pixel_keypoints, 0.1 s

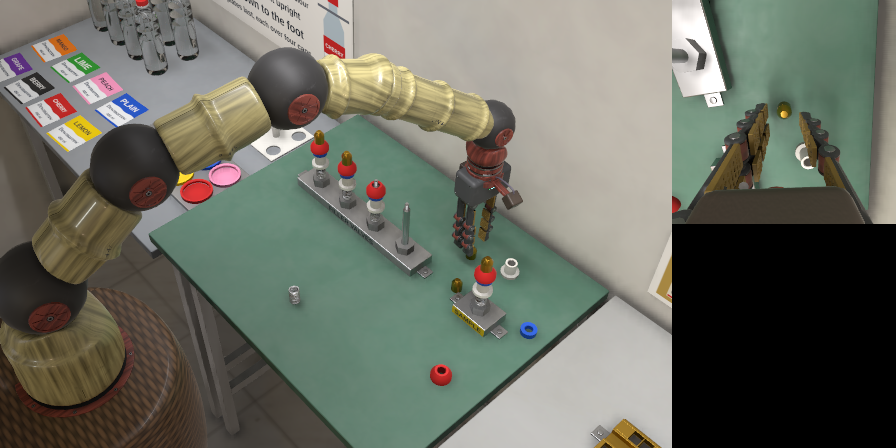R 266 24 1542, 3 69 73, 83 -42 37, 37. Base. Camera 1203, -3 -69 -73

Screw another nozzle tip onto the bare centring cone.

R643451501625527501647508500
